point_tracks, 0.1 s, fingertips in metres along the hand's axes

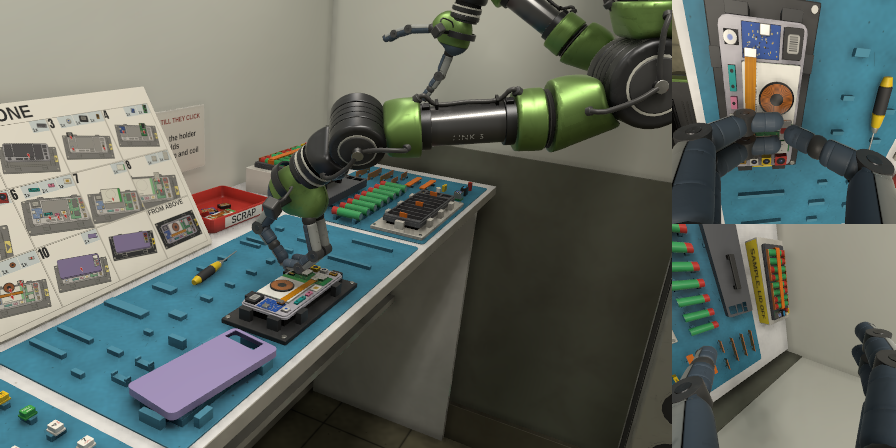R 157 -340 1285, -70 44 56, -52 -86 1, 126, tips 0 -75 146, 12 74 147, -12 74 147. L -73 59 878, -18 90 40, -86 -34 39, 1, tips 0 9 130, 12 -9 130, -12 -9 130. Base. Camera 425, 6 -93 -35
0: (453.7, 29.9, 1.218)
1: (425.8, 93.3, 1.284)
2: (390.4, 35.4, 1.286)
3 thumb: (0.000, -0.075, 0.146)
4 index: (0.012, 0.074, 0.147)
5 middle: (-0.012, 0.074, 0.147)
10: (297.8, 187.9, 0.830)
11: (279.5, 260.9, 0.882)
12: (291.2, 266.1, 0.874)
13 thumb: (0.000, 0.009, 0.130)
14 index: (0.012, -0.009, 0.130)
15 middle: (-0.012, -0.009, 0.130)
base: (0.000, 0.000, 0.000)

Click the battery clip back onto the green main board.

0: (453.6, 29.9, 1.218)
1: (425.7, 93.4, 1.284)
2: (390.3, 35.4, 1.286)
3 thumb: (0.000, -0.076, 0.146)
10: (302.3, 194.3, 0.853)
11: (284.1, 264.7, 0.906)
12: (295.5, 269.8, 0.898)
13 thumb: (0.000, 0.001, 0.124)
14 index: (0.012, -0.004, 0.127)
15 middle: (-0.012, -0.004, 0.127)
